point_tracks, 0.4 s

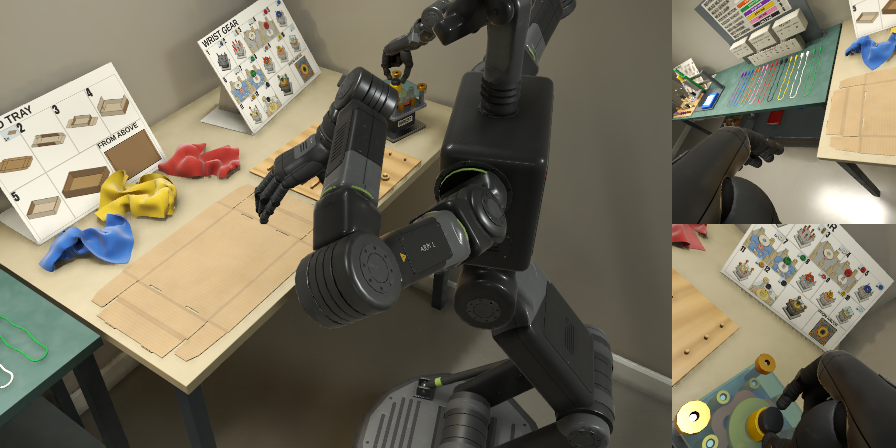R 168 -410 1912, 2 75 66, -86 -32 39, 15, tips 16 26 124, 16 66 125, 7 45 63, -10 43 56, -22 42 51. L -56 -30 1107, 3 77 63, 100 -7 4, 96, tips 15 12 123, 21 -106 124, 4 -106 125, -13 -107 122, -28 -104 102. Base. Camera 1069, -3 -77 -64
0: (397.0, 35.9, 1.833)
1: (401.0, 77.5, 1.905)
2: (389.7, 74.6, 1.919)
3: (0.016, 0.026, 0.124)
4: (0.016, 0.066, 0.125)
5: (0.007, 0.045, 0.063)
6: (-0.010, 0.043, 0.056)
7: (-0.022, 0.042, 0.051)
10: (295.4, 141.5, 1.031)
11: (336.1, 202.1, 1.109)
12: (264.4, 207.0, 1.105)
13: (0.015, 0.012, 0.123)
14: (0.021, -0.106, 0.124)
15: (0.004, -0.106, 0.125)
16: (-0.013, -0.107, 0.122)
17: (-0.028, -0.104, 0.102)
base: (0.000, 0.000, 0.000)

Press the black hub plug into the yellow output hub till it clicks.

0: (417.4, 11.5, 1.784)
1: (423.7, 55.8, 1.853)
2: (406.0, 51.5, 1.873)
3: (0.015, 0.014, 0.124)
4: (0.015, 0.079, 0.125)
5: (0.006, 0.044, 0.072)
6: (-0.010, 0.041, 0.064)
7: (-0.022, 0.040, 0.057)
10: (295.8, 142.0, 1.030)
11: (336.6, 202.6, 1.108)
12: (264.8, 207.5, 1.104)
